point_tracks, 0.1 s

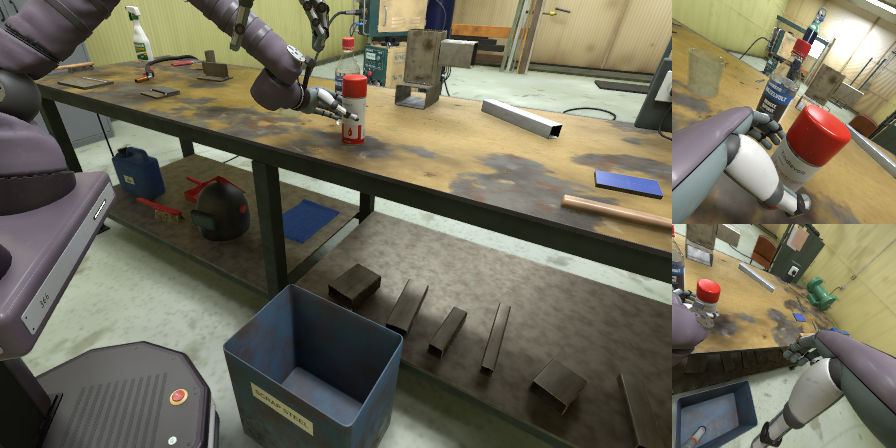R -99 -299 610, -1 84 55, 98 -11 18, 114, tips 15 -24 137, 21 109 141, 4 109 141, -13 110 136, -28 111 118. L 40 -304 1000, 88 33 35, 13 54 -83, 84, tips 15 6 140, 21 -92 140, 4 -94 140, -13 -92 136, -28 -94 121. Camera 1228, 1 -84 -55
0: (268.8, -47.8, 0.545)
1: (233.7, 42.9, 0.598)
2: (315.4, 41.2, 0.622)
3: (0.015, -0.024, 0.137)
4: (0.021, 0.109, 0.141)
5: (0.004, 0.109, 0.141)
6: (-0.013, 0.110, 0.136)
7: (-0.028, 0.111, 0.118)
10: (309.9, 90.8, 0.958)
11: (353.1, 116.7, 0.956)
12: (346.8, 105.5, 1.043)
13: (0.015, 0.006, 0.140)
14: (0.021, -0.092, 0.140)
15: (0.004, -0.094, 0.140)
16: (-0.013, -0.092, 0.136)
17: (-0.028, -0.094, 0.121)

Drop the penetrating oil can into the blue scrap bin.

0: (268.6, -48.0, 0.544)
1: (233.5, 42.8, 0.598)
2: (315.2, 41.0, 0.622)
10: (320.7, 94.7, 0.967)
11: (362.9, 119.1, 0.973)
12: (357.0, 109.8, 1.044)
13: (0.015, -0.010, 0.141)
14: (0.021, -0.081, 0.140)
15: (0.004, -0.087, 0.140)
16: (-0.013, -0.091, 0.136)
